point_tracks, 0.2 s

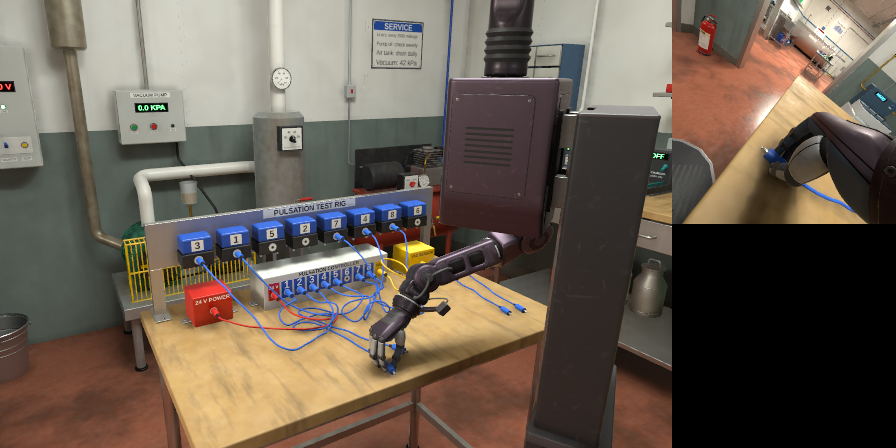R 111 300 1034, -1 99 16, -87 7 -49, 8, tips 14 27 104, 17 48 105, 4 47 105, -10 42 102, -23 42 92. Base. Camera 1414, 0 -96 -28
0: (388.7, 309.9, 1.015)
1: (392.6, 362.6, 1.041)
2: (381.6, 365.4, 1.027)
3: (0.014, 0.027, 0.104)
4: (0.017, 0.048, 0.105)
5: (0.004, 0.047, 0.105)
6: (-0.010, 0.042, 0.102)
7: (-0.023, 0.042, 0.092)
base: (0.000, 0.000, 0.000)

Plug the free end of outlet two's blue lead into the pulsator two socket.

0: (388.4, 310.0, 1.017)
1: (390.8, 363.1, 1.041)
2: (383.2, 365.1, 1.031)
3: (0.015, 0.046, 0.098)
4: (0.017, 0.037, 0.101)
5: (0.004, 0.040, 0.103)
6: (-0.010, 0.040, 0.102)
